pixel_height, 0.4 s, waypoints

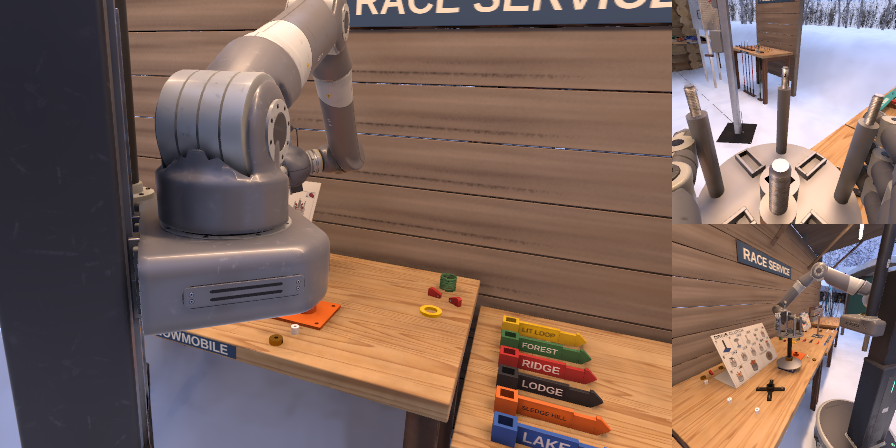R -220 186 1020, -90 19 -40, -40 1 92, 152, tips 0 -92 176, 30 83 179, 0 84 179, -30 83 178. Base. Camera 496, 1 27 96, 100 -5 0

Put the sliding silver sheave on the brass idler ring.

R237196266500500500485t500521507i500489503m500488503r500485504 B500500500
